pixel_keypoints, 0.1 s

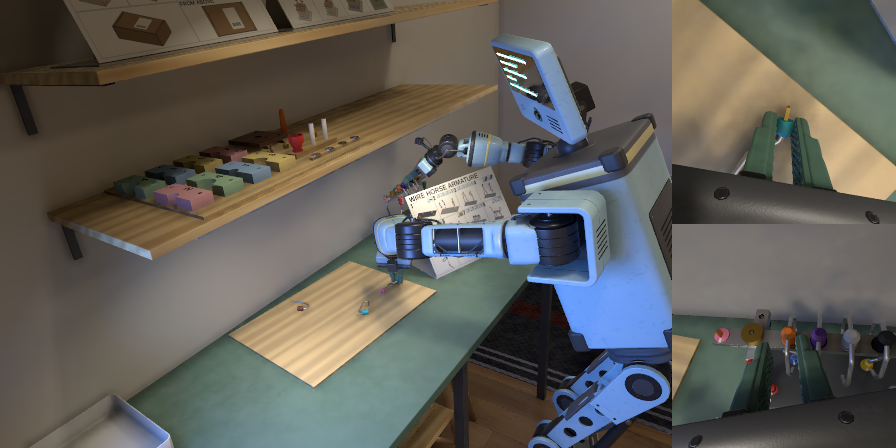R 273 -171 1965, -63 53 57, 37 -44 82, 22. L 207 186 1732, 17 77 62, 95 4 -31, 15. Base. Camera 916, -12 -91 -40

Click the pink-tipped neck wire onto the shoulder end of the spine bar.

R599396485573428478576422485 L553529487561567490555567488 B500500500
